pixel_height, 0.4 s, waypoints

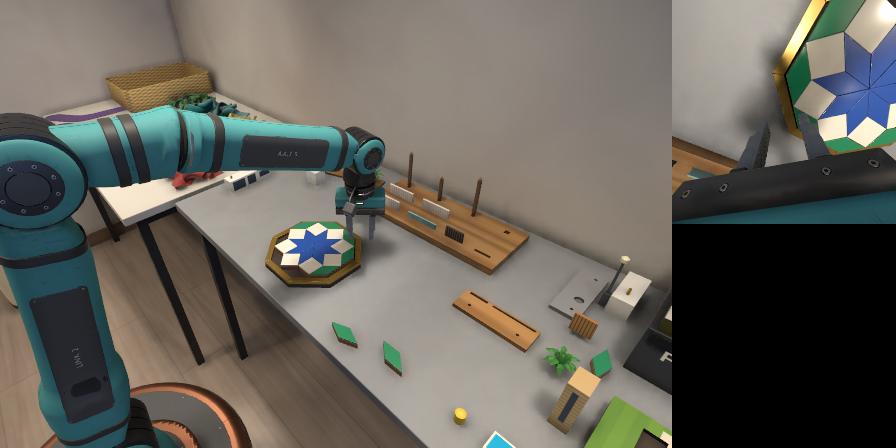R 33 580 747, 0 100 3, -100 0 8, 39. Base. Camera 637, -3 59 81, 100 5 0

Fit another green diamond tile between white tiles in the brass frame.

R426258070515510498500 B500500500
